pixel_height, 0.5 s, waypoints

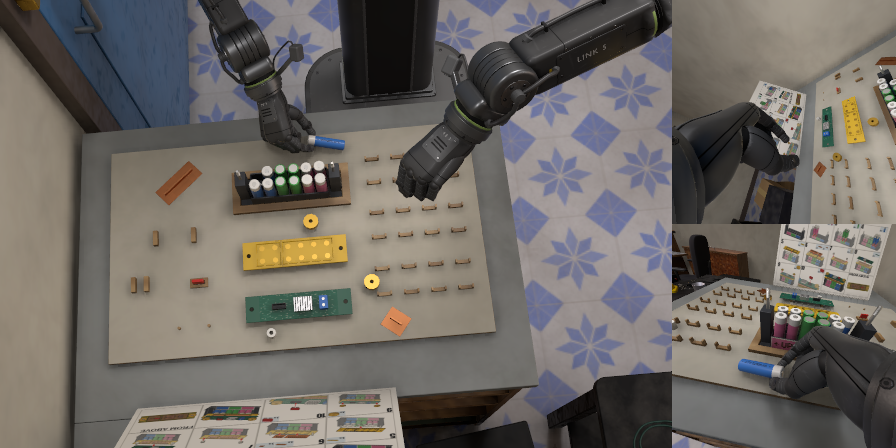R -121 1329 607, 55 83 -6, -10 0 -99, 7, tips 13 25 105, 13 52 106, 6 36 60, -8 34 54, -18 33 48. L 53 1082 422, -10 97 -20, 79 20 58, 11, tips 12 -23 105, 13 -56 106, 5 -37 62, -8 -34 55, -18 -33 50. Base. Camera 1364, -5 95 32, 100 6 0

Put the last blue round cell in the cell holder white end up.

R307135053500499501493t500504499i501496499m500500500r500500500l500500500 L417185282500500499501t501501500i500500500m500500500r500500500l500500500 B500500500
